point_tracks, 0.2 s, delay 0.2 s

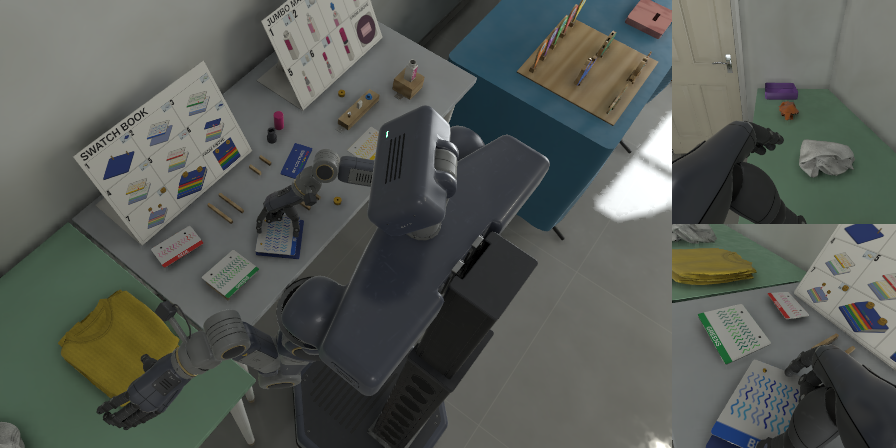R -157 19 1590, -9 81 58, -99 -10 0, 56, tips 15 -2 124, 16 94 125, 6 45 62, -10 42 56, -22 42 51. L -387 296 1095, -69 19 70, 43 -67 60, 96, tips 15 12 123, 21 -106 124, 4 -106 125, -13 -107 122, -28 -104 102. Base. Camera 2226, 5 -50 -87
0: (277.8, 192.5, 1.520)
1: (290.7, 231.5, 1.590)
2: (262.2, 228.6, 1.590)
3: (0.015, -0.002, 0.124)
4: (0.016, 0.094, 0.125)
5: (0.006, 0.045, 0.062)
6: (-0.010, 0.042, 0.056)
7: (-0.022, 0.042, 0.051)
10: (155.7, 383.6, 1.011)
11: (144.4, 358.0, 1.130)
12: (103.9, 410.7, 1.061)
13: (0.015, 0.012, 0.123)
14: (0.021, -0.106, 0.124)
15: (0.004, -0.106, 0.125)
16: (-0.013, -0.107, 0.122)
17: (-0.028, -0.104, 0.102)
base: (0.000, 0.000, 0.000)

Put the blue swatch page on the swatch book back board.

0: (277.8, 194.4, 1.527)
1: (287.7, 232.9, 1.597)
2: (265.2, 230.5, 1.597)
3: (0.016, 0.016, 0.124)
4: (0.016, 0.076, 0.126)
6: (-0.011, 0.042, 0.056)
10: (155.7, 383.7, 1.011)
11: (144.5, 358.1, 1.130)
12: (104.0, 410.8, 1.061)
